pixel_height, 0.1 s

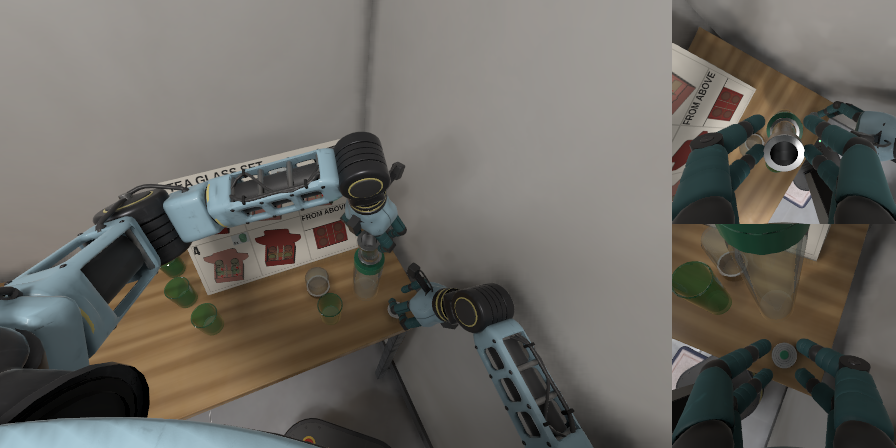R 141 645 270, -36 85 39, 74 0 67, 25, tips 18 -21 131, 19 21 131, -19 20 131, -19 -21 131. L 67 482 345, 18 96 21, 76 1 -66, 39, tips 19 28 131, 19 -27 131, -19 -29 131, -19 29 131. Base. Head 16 52. Camera 723, -1 80 61, 100 2 0

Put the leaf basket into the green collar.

R403301077500500500501t500500500i500500500m500500500r500500500 L373233237499500500501t500501500i500499501m500510498r500489498 B500500500
